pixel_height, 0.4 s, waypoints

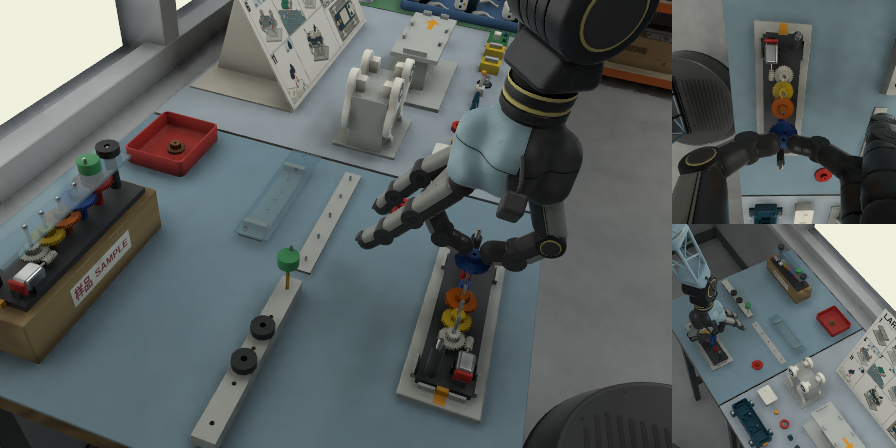R 181 418 439, -4 100 1, -94 -4 32, 6, tips 0 -16 158, 30 111 168, 0 13 161, -30 110 168. Camera 502, 5 66 75, 100 -8 0

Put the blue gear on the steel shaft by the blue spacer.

R473254082500500500494t500503499i500506495m500497498r500500500
